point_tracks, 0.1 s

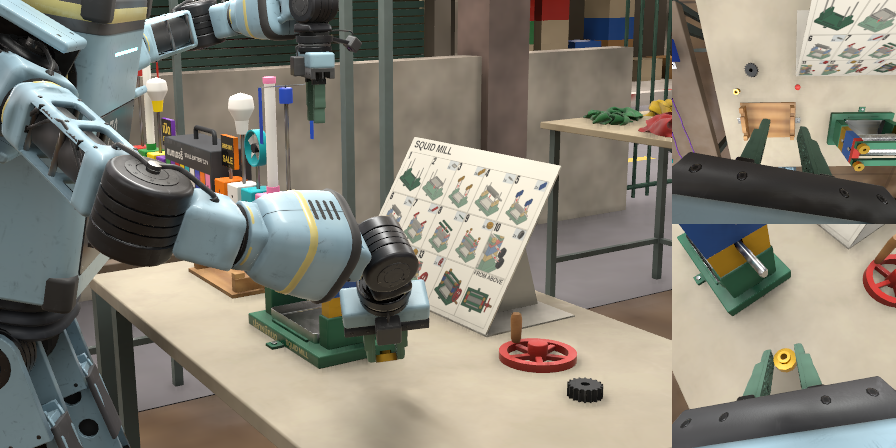R 68 174 1354, 5 66 75, 99 -11 3, 29. L -38 -208 1884, 2 97 22, 28 21 -94, 38. Base. Camera 544, -2 -97 -23
0: (383.3, 296.5, 1.264)
1: (366.9, 351.4, 1.353)
2: (402.0, 347.1, 1.355)
10: (313.8, 51.0, 1.857)
11: (319.0, 116.2, 1.857)
12: (311.3, 112.9, 1.911)
base: (0.000, 0.000, 0.000)

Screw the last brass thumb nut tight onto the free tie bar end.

0: (379.8, 282.6, 1.273)
1: (371.3, 345.5, 1.351)
2: (385.7, 343.0, 1.354)
10: (313.5, 50.8, 1.858)
11: (318.9, 116.0, 1.857)
12: (311.1, 112.7, 1.911)
